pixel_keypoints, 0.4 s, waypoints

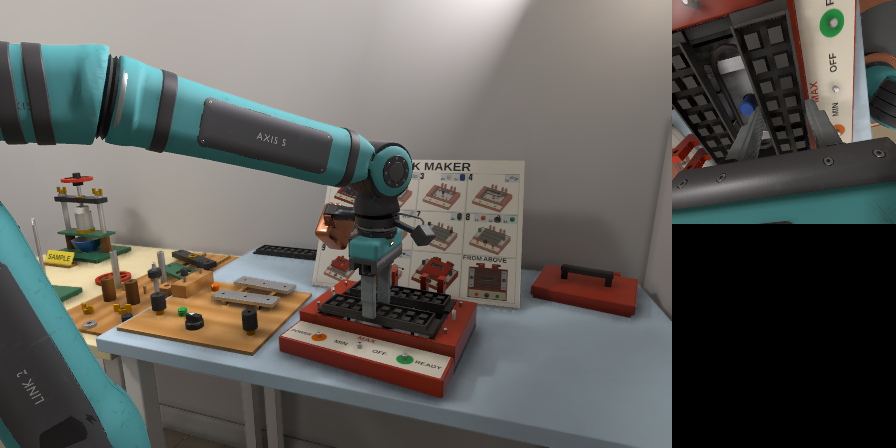R 68 132 698, 2 97 24, -48 22 -85, 50. Camera 368, -2 -97 -24

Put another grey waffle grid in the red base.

R540522503545617488535633518
